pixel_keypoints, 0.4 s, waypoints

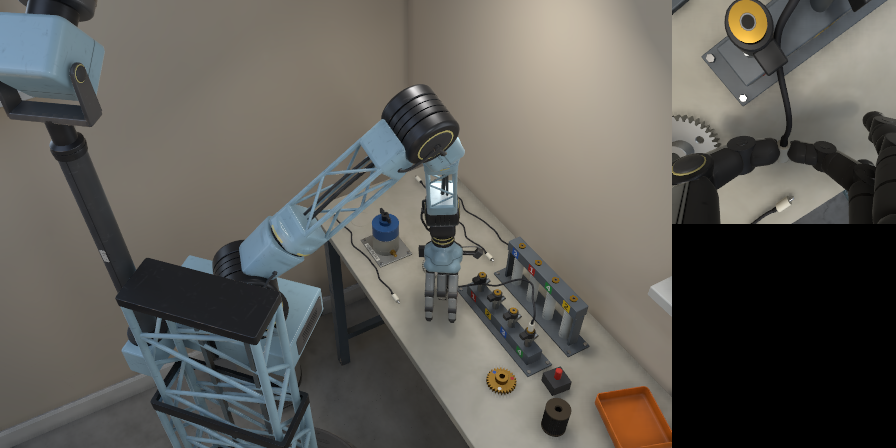R 299 181 1890, 12 78 61, -23 62 -75, 6, tips 0 -16 157, 30 95 177, 0 13 159, -30 98 175. Base. Camera 1523, -7 -71 -70

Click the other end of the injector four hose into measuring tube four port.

R611548485611594484611600487t500514491i500500500m500475484r500497502 B500500500
